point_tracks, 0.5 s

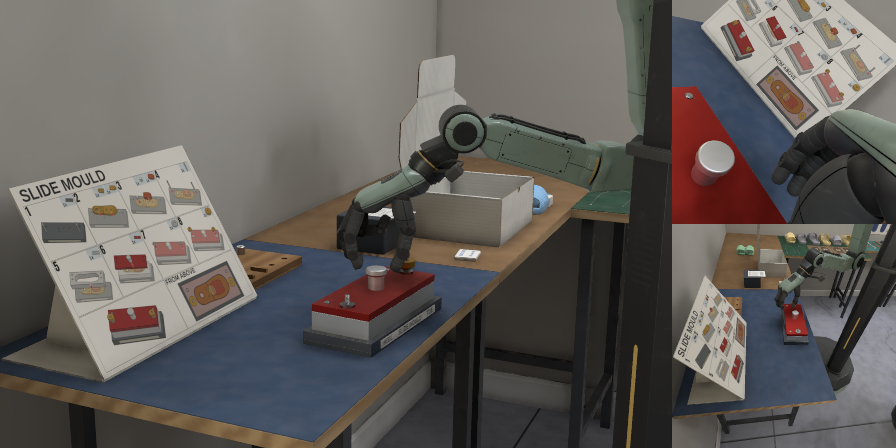R 69 59 1655, -7 97 24, -100 -8 5, 45, tips 28 24 149, 31 88 150, 8 88 150, -13 48 80. Base. Camera 545, 0 -97 -24
0: (381.2, 188.9, 1.626)
1: (394.9, 259.6, 1.653)
2: (356.6, 256.4, 1.656)
3: (0.028, 0.024, 0.149)
4: (0.031, 0.088, 0.150)
5: (0.008, 0.088, 0.150)
6: (-0.013, 0.048, 0.080)
base: (0.000, 0.000, 0.000)

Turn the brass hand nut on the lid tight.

0: (398.8, 186.8, 1.646)
1: (411.3, 256.6, 1.673)
2: (374.7, 253.5, 1.676)
3: (0.017, 0.025, 0.148)
5: (0.008, 0.088, 0.149)
6: (-0.014, 0.048, 0.079)
base: (0.000, 0.000, -0.001)
